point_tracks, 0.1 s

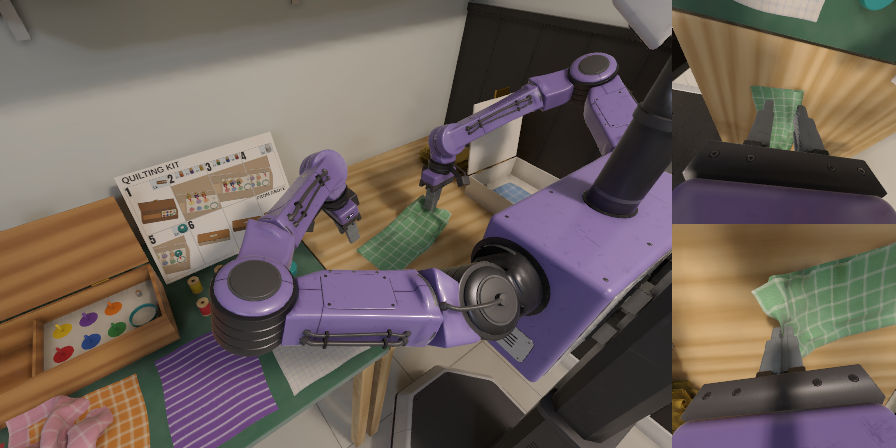R 285 -60 1002, -2 76 65, -77 40 -50, 4. L 31 20 810, 27 59 76, -57 -54 62, 30. Base. Camera 717, -2 -74 -67
0: (438.5, 168.6, 0.925)
1: (432.1, 201.7, 1.008)
2: (427.1, 204.6, 0.996)
10: (334.5, 199.8, 0.718)
11: (341.9, 225.6, 0.825)
12: (354.0, 237.1, 0.794)
base: (0.000, 0.000, 0.000)

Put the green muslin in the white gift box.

0: (438.5, 167.4, 0.920)
1: (432.2, 200.8, 1.003)
2: (427.2, 203.7, 0.991)
